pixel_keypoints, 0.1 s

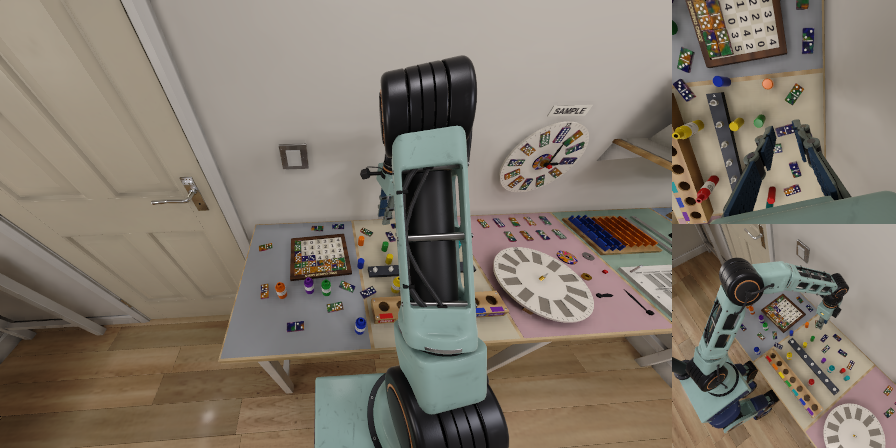R 168 -30 782, 1 71 71, -22 -69 69, 31. Base. Head -3 45. Camera 1500, 0 -71 -71

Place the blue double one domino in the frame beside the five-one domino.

R572442515568492514561477513
